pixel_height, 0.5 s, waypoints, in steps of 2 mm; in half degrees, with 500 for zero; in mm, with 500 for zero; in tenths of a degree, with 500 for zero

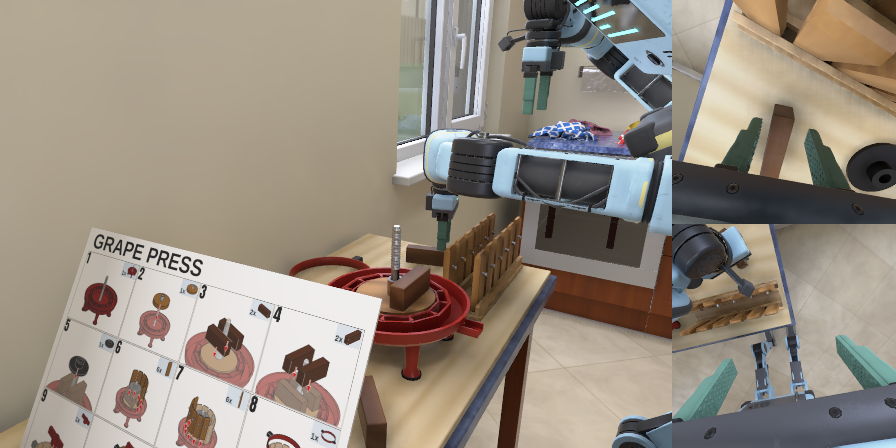R 434 89 1084, 0 100 0, 57 0 82, 110. L 253 401 1088, 0 100 0, -34 0 -94, 48. Base. Camera 1264, 0 31 95, 100 1 0

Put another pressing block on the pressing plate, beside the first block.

R534105588500500500500 L442251417500500500460 B500500500
